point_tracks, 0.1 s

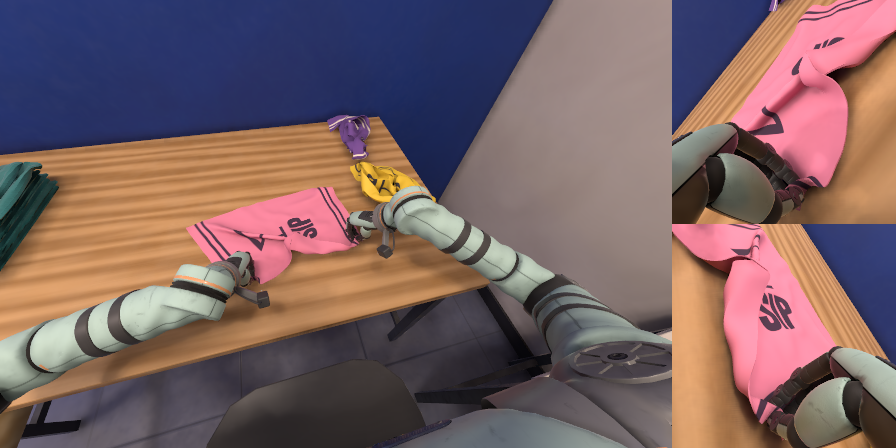R 54 37 605, -4 60 80, -76 -54 36, 0, tips 12 38 102, 18 47 105, 3 47 104. L -195 123 529, -3 59 80, 12 80 -59, 0, tips 14 -37 102, 17 -49 105, 3 -49 105. Base. Head -15 45. Camera 1339, 4 -60 -80
0: (362.1, 206.7, 0.509)
1: (359.0, 239.4, 0.601)
2: (352.9, 235.1, 0.608)
3: (0.012, 0.038, 0.102)
4: (0.018, 0.047, 0.105)
5: (0.003, 0.047, 0.104)
10: (231.3, 251.0, 0.432)
11: (247.9, 281.9, 0.523)
12: (248.8, 273.5, 0.535)
13: (0.014, -0.037, 0.102)
14: (0.017, -0.049, 0.105)
15: (0.003, -0.049, 0.105)
base: (0.000, 0.000, 0.000)
head: (-0.262, 0.786)

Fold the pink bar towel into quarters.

0: (362.0, 200.1, 0.498)
1: (358.4, 234.3, 0.590)
2: (352.2, 229.6, 0.598)
3: (0.015, 0.048, 0.097)
4: (0.017, 0.036, 0.100)
5: (0.004, 0.043, 0.103)
10: (224.7, 243.2, 0.424)
11: (242.9, 275.3, 0.516)
12: (244.0, 266.9, 0.527)
13: (0.015, -0.047, 0.098)
14: (0.017, -0.038, 0.100)
15: (0.004, -0.044, 0.102)
head: (-0.260, 0.785)
